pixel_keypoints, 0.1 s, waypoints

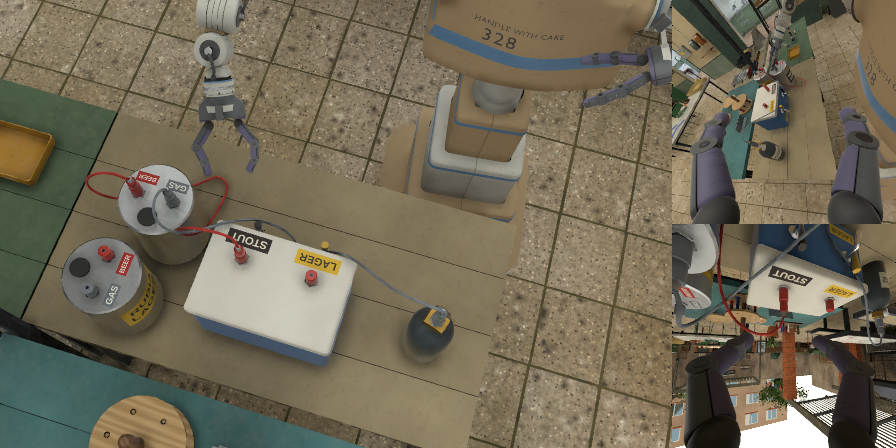R -218 -115 1449, 8 95 30, 100 -8 0, 70, tips 0 -44 146, 0 42 146. L 445 -252 1244, -91 14 40, 22 -65 73, 126, tips 0 75 146, 0 -74 147. Base. Camera 1703, 2 -35 -94

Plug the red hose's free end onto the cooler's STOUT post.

R383306492367397493414391494t500500500i500501499 L825261500749255500753318500 B500499500
